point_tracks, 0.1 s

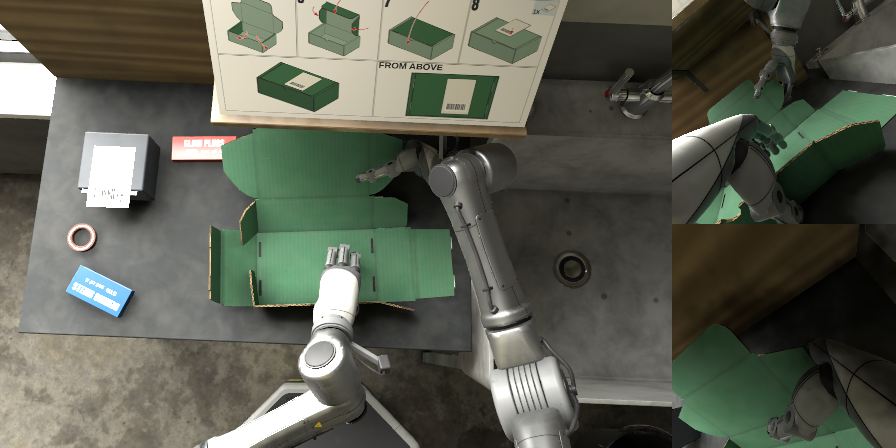R 55 -102 1035, -93 22 30, 18 -44 88, 60, tips 12 13 134, 25 90 135, 6 89 135, -11 90 131. L 19 109 1052, 1 0 100, -10 100 1, 80, tips 11 -3 134, 25 -99 135, 6 -99 136, -11 -100 131. Base. Camera 1079, 1 -20 -98
0: (430.4, 149.7, 1.000)
1: (362.3, 174.6, 1.000)
2: (368.1, 159.0, 1.071)
3: (0.012, 0.013, 0.134)
4: (0.025, 0.090, 0.135)
5: (0.006, 0.089, 0.135)
6: (-0.011, 0.090, 0.131)
10: (345.7, 290.4, 0.932)
11: (342.7, 309.5, 1.052)
12: (348.1, 255.3, 1.052)
13: (0.011, -0.003, 0.134)
14: (0.025, -0.099, 0.135)
15: (0.006, -0.099, 0.136)
16: (-0.011, -0.100, 0.131)
base: (0.000, 0.000, 0.000)

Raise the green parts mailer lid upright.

0: (430.3, 149.6, 1.001)
1: (362.5, 173.5, 1.004)
2: (367.9, 159.3, 1.069)
3: (0.013, 0.016, 0.134)
4: (0.025, 0.085, 0.135)
5: (0.006, 0.084, 0.135)
6: (-0.011, 0.085, 0.131)
10: (345.8, 290.3, 0.932)
11: (342.8, 309.4, 1.052)
12: (348.2, 255.4, 1.052)
14: (0.025, -0.099, 0.136)
15: (0.006, -0.098, 0.136)
16: (-0.011, -0.099, 0.131)
